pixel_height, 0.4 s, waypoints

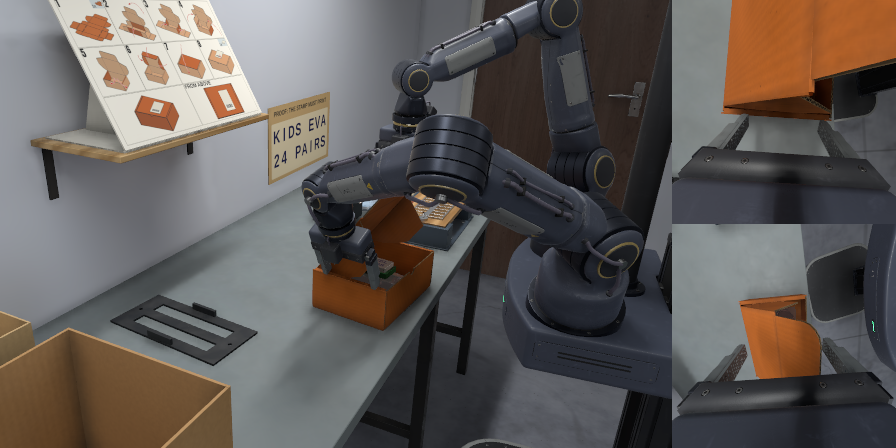R 157 364 1163, 0 100 1, 85 0 -53, 110. L 45 503 1008, 22 91 35, 84 0 -54, 100. Base. Camera 613, 1 37 93, 100 -3 0

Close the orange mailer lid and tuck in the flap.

R395189248500501500500 L349276105500499500500 B500500500
